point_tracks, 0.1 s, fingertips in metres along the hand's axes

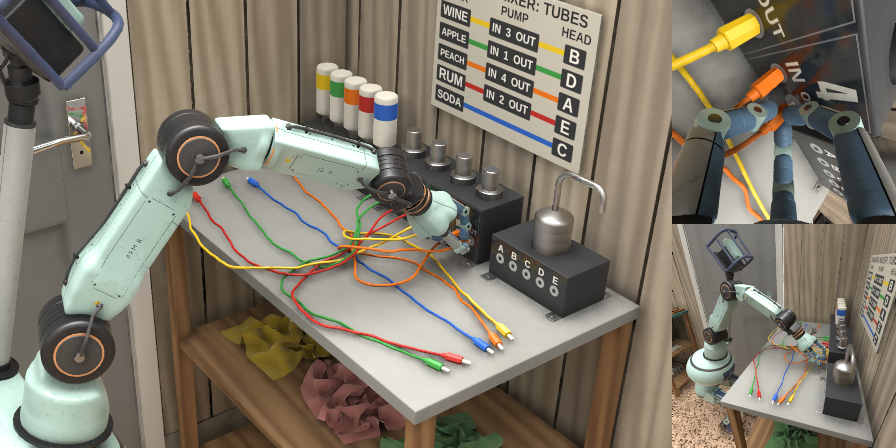R 237 29 1878, 59 45 67, 79 -16 -59, 9, tips 0 -16 146, 7 4 143, -13 6 146. Base. Camera 975, 1 -88 -48
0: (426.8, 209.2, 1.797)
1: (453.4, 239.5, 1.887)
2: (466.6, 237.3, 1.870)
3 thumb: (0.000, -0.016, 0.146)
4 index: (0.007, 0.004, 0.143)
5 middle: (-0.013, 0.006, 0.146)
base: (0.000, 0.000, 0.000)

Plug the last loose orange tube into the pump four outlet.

0: (431.7, 210.6, 1.792)
1: (457.2, 238.6, 1.885)
2: (466.5, 237.9, 1.873)
3 thumb: (0.000, -0.008, 0.143)
4 index: (0.004, 0.003, 0.142)
5 middle: (-0.003, 0.000, 0.141)
